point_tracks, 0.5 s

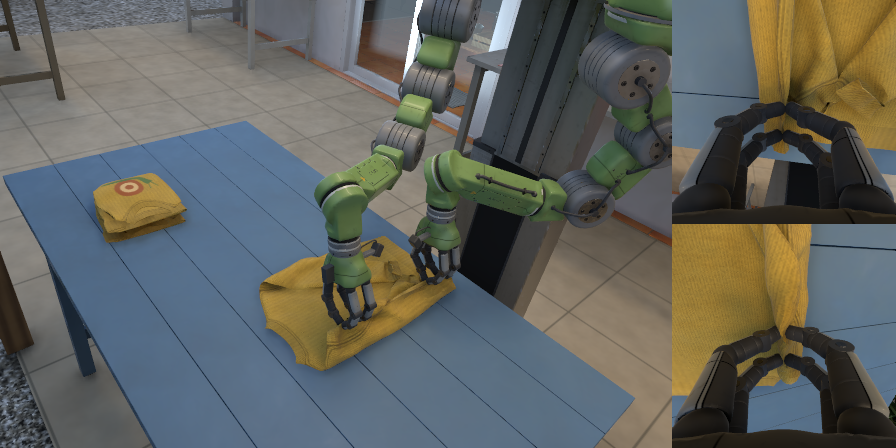R 27 184 983, 7 91 41, 65 27 -71, 0, tips 18 -8 144, 18 8 143, -18 7 143, -18 -8 143. L 216 115 1130, -1 86 50, -65 -39 65, 0, tips 18 8 144, 18 -6 143, -18 -9 143, -18 5 142. Base. Camera 775, 10 -81 -58
0: (345.0, 263.6, 0.934)
1: (345.6, 315.5, 0.990)
2: (352.4, 319.7, 0.976)
3: (0.018, -0.008, 0.144)
4: (0.018, 0.008, 0.143)
5: (-0.018, 0.007, 0.143)
6: (-0.018, -0.008, 0.143)
10: (437.9, 228.5, 1.069)
11: (428.4, 272.7, 1.136)
12: (435.3, 276.7, 1.123)
13: (0.018, 0.008, 0.144)
14: (0.018, -0.006, 0.143)
15: (-0.018, -0.009, 0.143)
16: (-0.018, 0.005, 0.142)
base: (0.000, 0.000, 0.000)

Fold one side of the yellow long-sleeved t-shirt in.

0: (336.4, 265.9, 0.959)
1: (339.9, 318.3, 1.010)
2: (346.5, 321.8, 0.995)
3: (0.018, 0.016, 0.129)
4: (0.018, -0.025, 0.121)
5: (-0.018, -0.025, 0.121)
6: (-0.018, 0.024, 0.122)
10: (430.6, 230.6, 1.088)
11: (423.1, 274.8, 1.152)
12: (429.9, 278.6, 1.139)
13: (0.018, -0.015, 0.130)
14: (0.018, 0.025, 0.122)
15: (-0.018, 0.025, 0.121)
16: (-0.018, -0.026, 0.121)
